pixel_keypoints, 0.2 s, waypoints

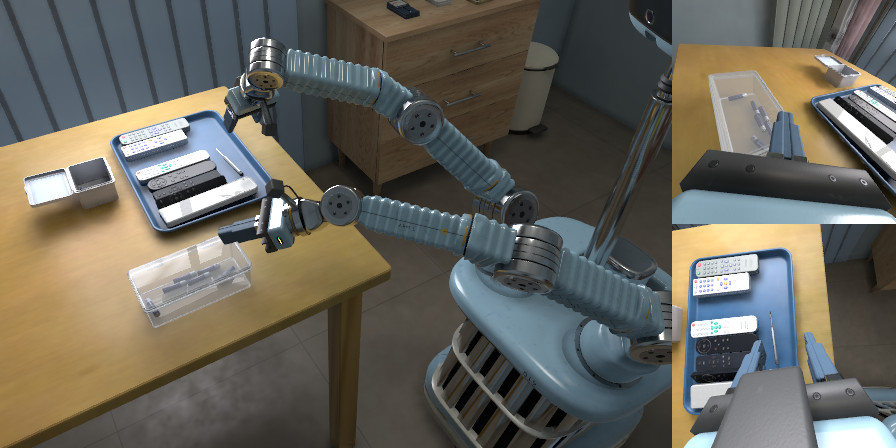R -204 -227 1230, -35 29 89, 80 -40 44, 57. L -197 20 1024, -95 23 23, 1 -68 73, 0. Camera 1540, 0 -74 -68

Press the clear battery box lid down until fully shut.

R418303500 L452499508392517509392529509
